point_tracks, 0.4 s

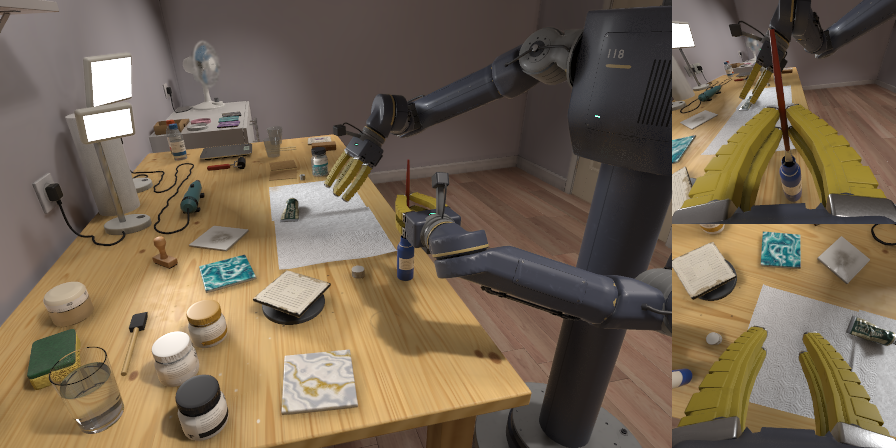R 1 -83 1043, -55 82 16, -35 -40 85, 45. L 152 -44 863, -21 -39 90, 98 -14 17, 6. Camera 543, -6 -89 -45
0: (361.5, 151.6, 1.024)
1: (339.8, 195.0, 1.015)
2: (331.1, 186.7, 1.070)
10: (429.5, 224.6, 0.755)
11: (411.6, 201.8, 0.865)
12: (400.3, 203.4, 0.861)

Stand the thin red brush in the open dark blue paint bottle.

0: (361.4, 151.6, 1.024)
1: (339.8, 195.0, 1.016)
2: (331.1, 186.8, 1.070)
10: (428.8, 235.8, 0.766)
11: (410.0, 212.0, 0.876)
12: (401.1, 213.3, 0.872)
